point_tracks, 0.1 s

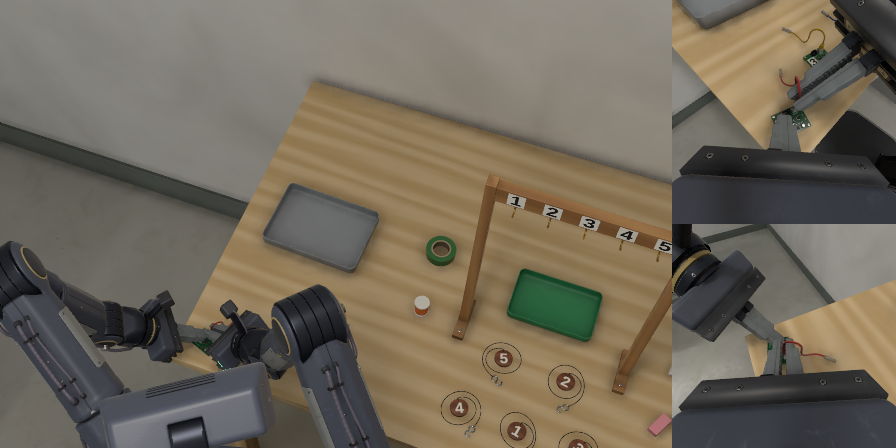R -237 209 1849, -58 -8 81, 64 -65 40, 6. L -270 218 1878, 66 18 73, 34 80 -50, 0. Camera 2486, -2 -53 -85
0: (244.0, 342.4, 1.752)
1: (208.0, 335.6, 1.844)
2: (217.2, 326.3, 1.854)
10: (148.8, 328.5, 1.790)
11: (199.1, 338.6, 1.873)
12: (196.3, 329.9, 1.883)

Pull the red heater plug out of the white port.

0: (244.0, 341.9, 1.750)
1: (208.9, 334.1, 1.843)
2: (216.1, 326.9, 1.851)
10: (150.4, 330.1, 1.797)
11: (199.8, 340.8, 1.881)
12: (197.0, 332.0, 1.891)
